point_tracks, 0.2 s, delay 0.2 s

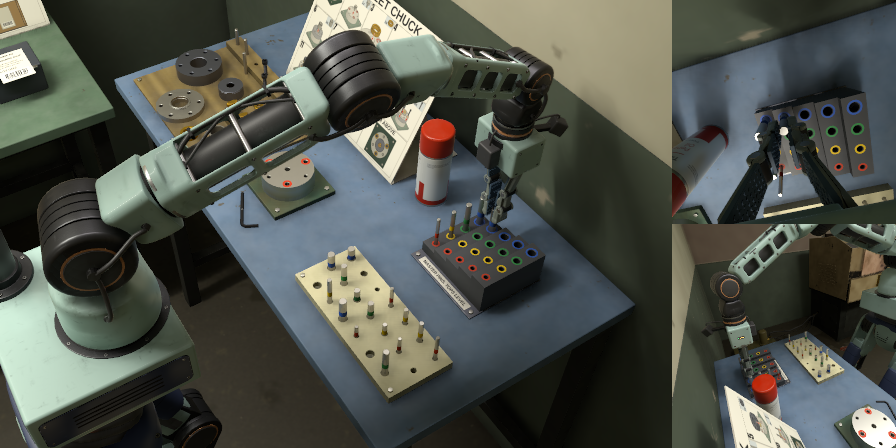R 273 -28 1391, 1 67 74, 52 63 -57, 12. Base. Camera 1080, -1 -68 -74
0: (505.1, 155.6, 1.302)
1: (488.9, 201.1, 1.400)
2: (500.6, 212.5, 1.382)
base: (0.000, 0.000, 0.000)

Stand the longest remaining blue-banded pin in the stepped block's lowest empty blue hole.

0: (505.0, 155.6, 1.302)
1: (486.9, 199.3, 1.403)
2: (502.5, 214.4, 1.379)
